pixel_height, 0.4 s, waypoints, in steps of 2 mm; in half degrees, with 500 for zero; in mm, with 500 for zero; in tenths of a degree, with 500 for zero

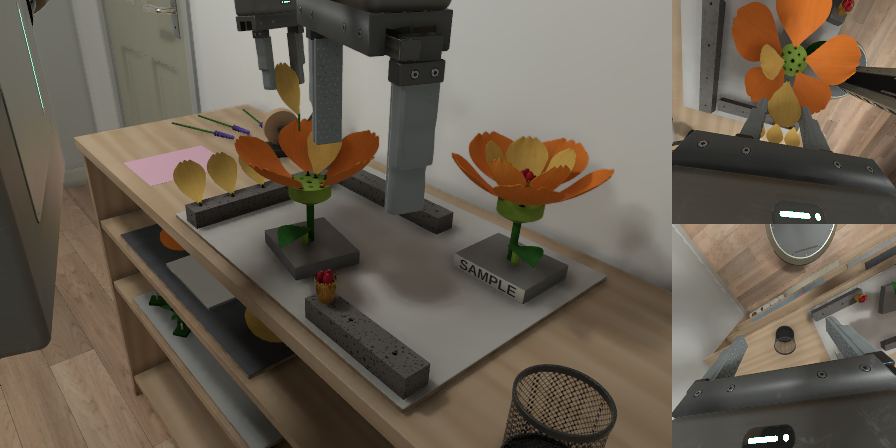R 17 128 336, 0 100 0, -37 0 93, 110. L -77 200 839, 9 99 -9, -73 0 -69, 43. Base. Camera 1371, 0 47 88, 100 -1 0

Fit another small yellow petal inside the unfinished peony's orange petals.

R360154621 L285119557499500500499 B500500500
